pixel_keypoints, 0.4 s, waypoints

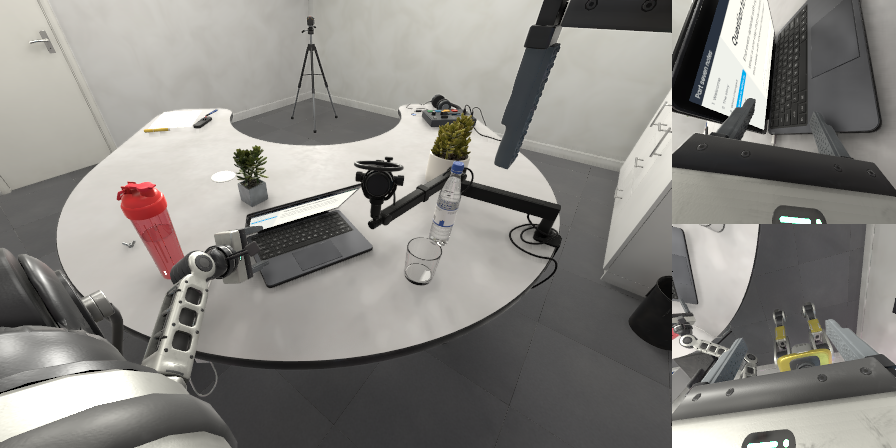R 169 -30 183, 0 79 61, 77 39 -50, 110. L -188 55 751, 36 -16 92, 15 98 11, 77. Camera 570, 0 -79 -61

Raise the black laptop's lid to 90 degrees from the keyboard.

R907079501 L389540528423552519421510530
